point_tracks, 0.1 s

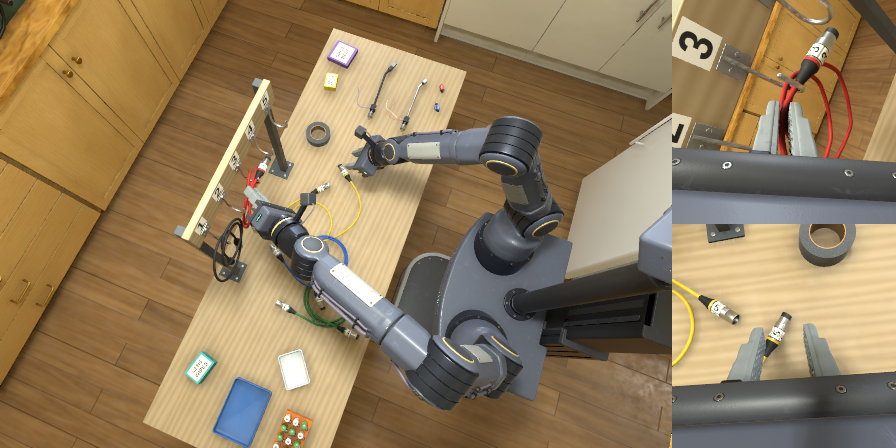R 50 -191 1226, -51 -2 86, 45 -86 25, 36. L -186 -68 915, -60 -61 52, 56 15 82, 9. Base. Camera 1222, -1 -28 -96
0: (375.5, 154.0, 1.123)
1: (347.5, 166.9, 1.219)
2: (355.8, 151.4, 1.233)
10: (280.3, 225.1, 0.852)
11: (256.3, 193.8, 0.926)
12: (247.0, 191.0, 0.903)
base: (0.000, 0.000, 0.000)

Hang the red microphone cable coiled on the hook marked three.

0: (375.5, 154.0, 1.122)
1: (347.5, 166.9, 1.219)
2: (355.8, 151.5, 1.233)
10: (279.9, 226.5, 0.854)
11: (254.4, 194.8, 0.924)
12: (248.0, 193.0, 0.908)
